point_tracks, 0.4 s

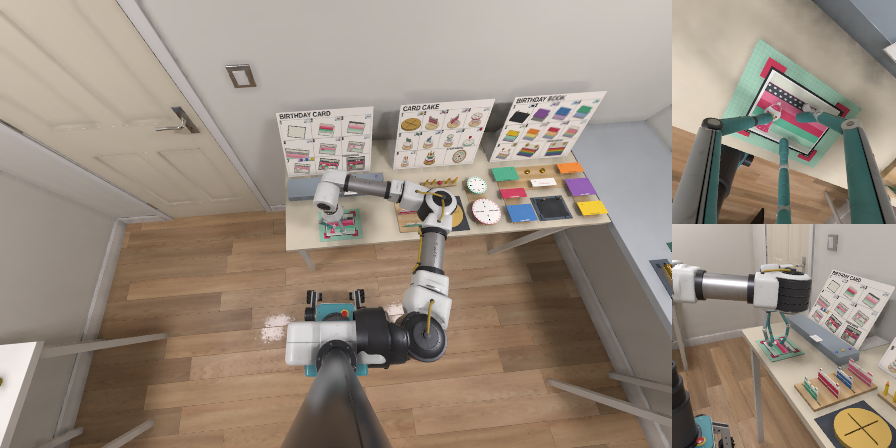R 8 9 1027, 14 34 93, 98 -15 -9, 41, tips 0 -26 199, 23 14 199, -24 14 199. Base. Camera 984, 0 -36 -93
0: (332.8, 215.2, 0.915)
1: (330.2, 225.9, 1.030)
2: (343.3, 224.0, 1.024)
3: (0.000, -0.026, 0.199)
4: (0.023, 0.014, 0.199)
5: (-0.024, 0.014, 0.199)
base: (0.000, 0.000, 0.000)

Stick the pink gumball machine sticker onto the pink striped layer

0: (333.0, 214.5, 0.912)
1: (330.2, 225.4, 1.027)
2: (343.8, 223.5, 1.021)
3: (0.000, -0.029, 0.200)
5: (-0.024, 0.014, 0.200)
